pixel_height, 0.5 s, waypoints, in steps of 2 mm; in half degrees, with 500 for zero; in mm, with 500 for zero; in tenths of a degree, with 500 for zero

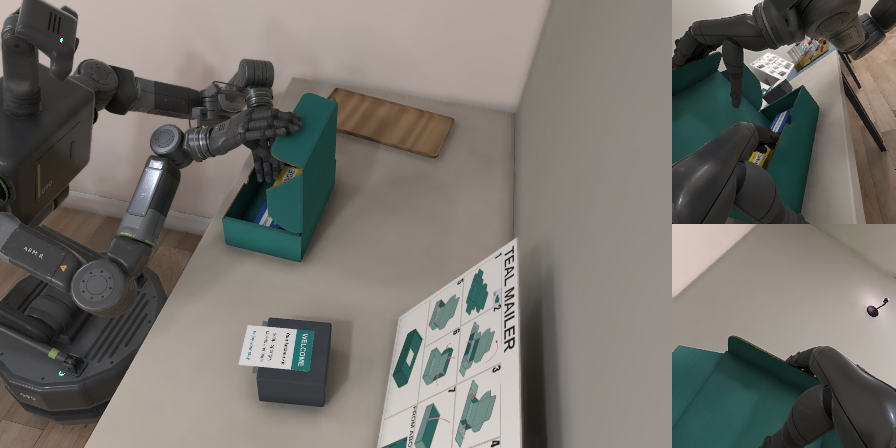R -75 670 890, 93 37 -3, 37 -92 -10, 96, tips 15 -12 123, 21 108 123, 4 106 125, -13 107 121, -28 105 102. L -140 830 994, 7 93 -37, -19 38 91, 96, tips 15 12 123, 21 -106 124, 4 -106 126, -13 -107 121, -28 -104 102. Base. Camera 1674, 3 71 70, 100 -4 0

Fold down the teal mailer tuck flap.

R277157484491488523500t500500500i500494502m500500500r500499500l500499501 L260168422500500500500t500500501i500500500m500500500r500500500l500500500 B500500500
